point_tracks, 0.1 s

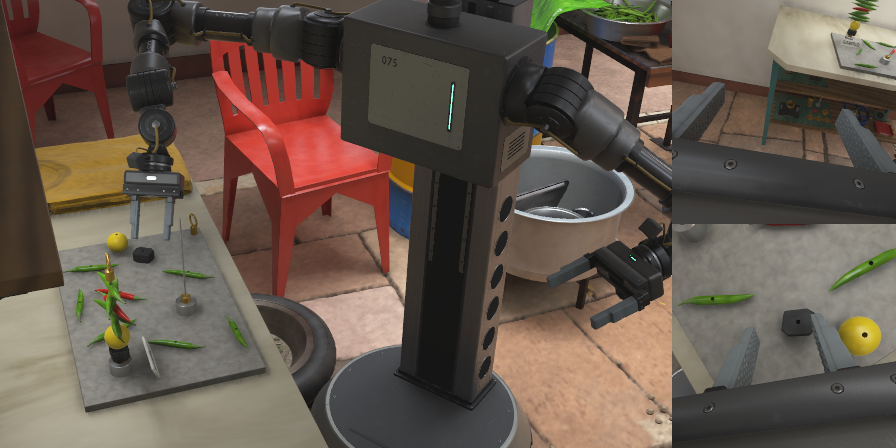R -363 19 1842, -5 100 -8, -100 -5 4, 52. L 372 117 1455, -89 42 -16, -36 -45 82, 110. Camera 1040, 2 -86 -52
0: (153.8, 171.9, 1.852)
1: (168.1, 233.4, 1.841)
2: (131.6, 231.7, 1.843)
10: (640.4, 265.5, 1.474)
11: (552.2, 277.9, 1.508)
12: (599.9, 321.2, 1.401)

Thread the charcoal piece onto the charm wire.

0: (156.4, 174.0, 1.860)
1: (165.0, 235.5, 1.837)
2: (129.6, 231.7, 1.846)
10: (640.3, 265.6, 1.474)
11: (552.0, 278.0, 1.508)
12: (599.8, 321.3, 1.401)
